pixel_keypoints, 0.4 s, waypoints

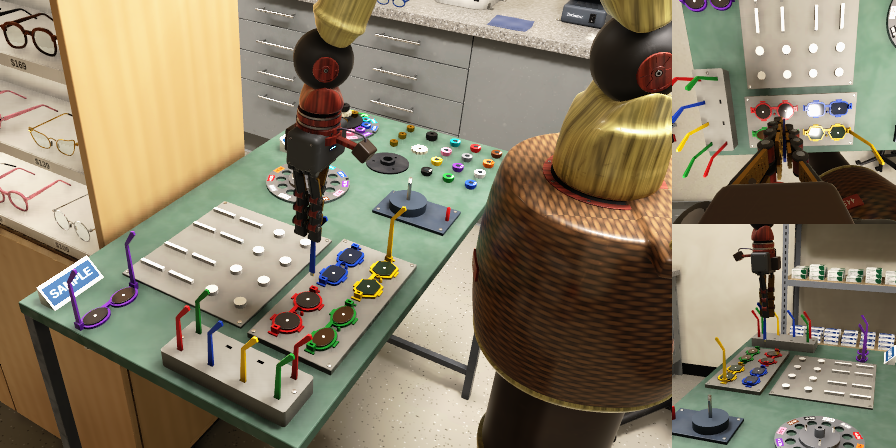R -40 3 1056, -8 82 57, 50 -46 73, 3. Base. Camera 754, 3 -83 -55

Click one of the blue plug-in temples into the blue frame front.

R518344620511438615517432610 B500500500
